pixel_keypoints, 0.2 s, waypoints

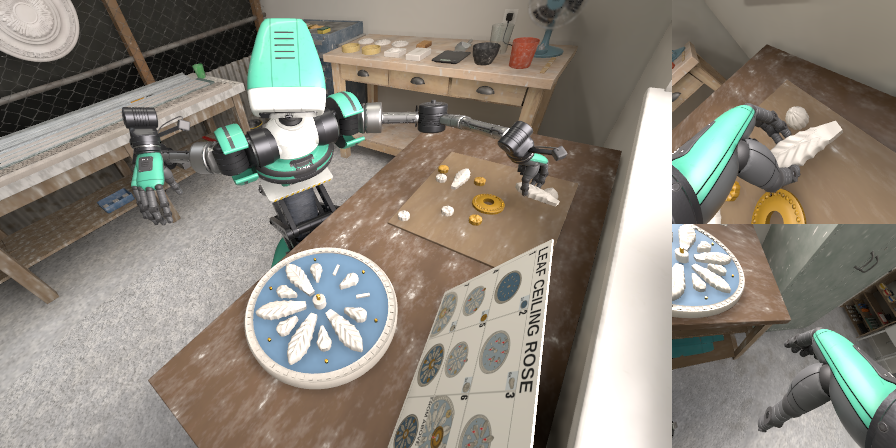R -432 -52 805, 11 71 69, 11 69 -72, 96, tips 15 -12 123, 21 106 124, 4 107 126, -12 107 121, -28 104 102. L 585 -109 913, 19 79 58, -81 46 -36, 38, tips 15 -21 124, 24 -75 125, 6 -73 125, -10 -42 56, -22 -41 51. Base. Camera 1486, -10 -73 -68

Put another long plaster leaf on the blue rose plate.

R313412500t500500500i500500500m500500500r500500500l500499500 L690400474677461480688453472t503473492i498515497m500514496r500501500l501500500
